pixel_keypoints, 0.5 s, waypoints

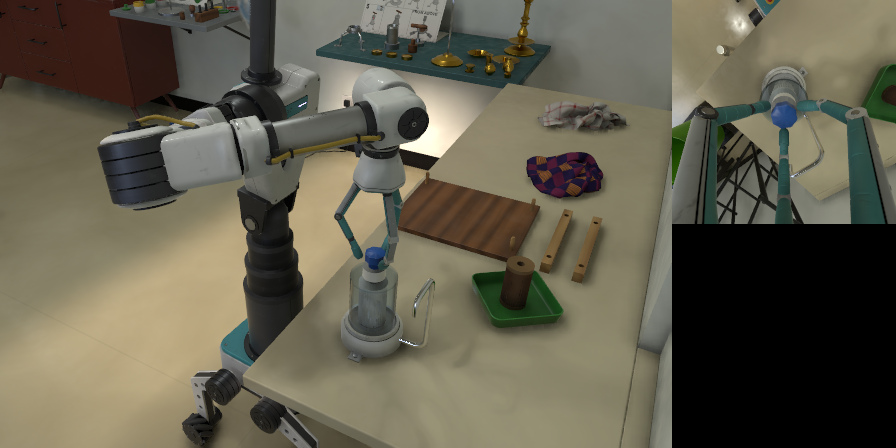R 70 54 1027, 0 84 55, 99 9 -13, 43, tips 0 -28 200, 24 14 199, -24 14 200. Camera 806, 0 -84 -55

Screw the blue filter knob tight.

R541457500528542499549545502t500513498i489493498m513492497
